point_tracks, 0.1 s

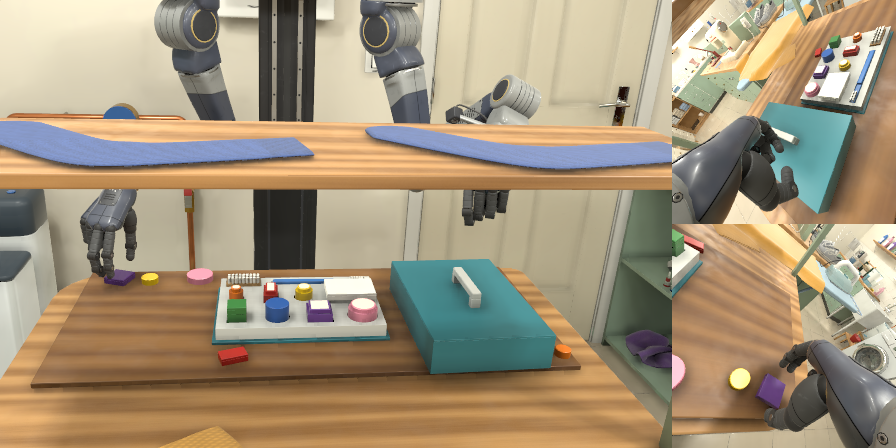R -398 69 1168, -4 94 35, -25 33 -91, 62, tips 15 8 125, 23 85 125, 6 85 125, -10 40 66, -21 39 59. L 244 0 1123, -4 93 36, 48 -30 83, 11, tips 18 -28 107, 17 -66 108, 6 -44 74, -10 -40 66, -21 -39 60. Base. Camera 541, 4 -93 -35
0: (111.9, 198.6, 1.126)
1: (129.4, 252.7, 1.205)
2: (104.1, 269.9, 1.130)
3: (0.015, 0.008, 0.125)
4: (0.023, 0.085, 0.125)
5: (0.006, 0.085, 0.125)
6: (-0.010, 0.040, 0.066)
7: (-0.021, 0.039, 0.059)
10: (482.0, 156.9, 1.080)
11: (476.5, 220.7, 1.136)
12: (471.2, 226.0, 1.110)
13: (0.018, -0.028, 0.107)
14: (0.017, -0.066, 0.108)
15: (0.006, -0.044, 0.074)
16: (-0.010, -0.040, 0.066)
17: (-0.021, -0.039, 0.060)
base: (0.000, 0.000, 0.000)

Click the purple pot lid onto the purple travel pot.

0: (112.9, 210.5, 1.133)
1: (127.1, 265.6, 1.203)
2: (108.8, 278.7, 1.148)
3: (0.015, 0.020, 0.125)
4: (0.023, 0.073, 0.125)
5: (0.006, 0.073, 0.125)
10: (482.0, 157.0, 1.080)
11: (476.6, 220.7, 1.136)
12: (471.2, 226.1, 1.110)
14: (0.017, -0.065, 0.108)
16: (-0.010, -0.040, 0.065)
